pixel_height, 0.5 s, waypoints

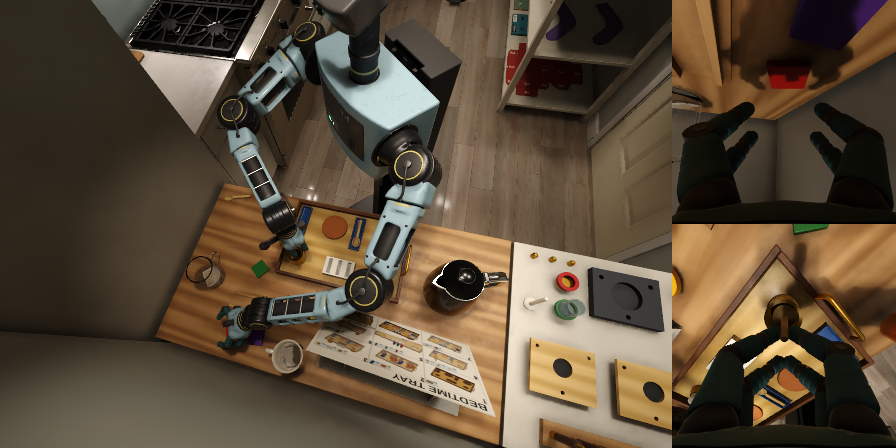R -208 924 326, 0 100 0, -50 0 87, 4, tips 19 -10 131, 19 11 131, -19 6 130, -19 -6 130. L -423 965 75, -71 69 -12, 17 0 -98, 62, tips 19 39 131, 19 -39 131, -19 -38 131, -19 39 131. Base. Camera 1035, -8 92 39, 100 9 0

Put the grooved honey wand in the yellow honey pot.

R296245103500500500496t500501500i500501500m500501500r500501500 L225329070500500500501t500500500i500500500m500500500r500500500 B500500500
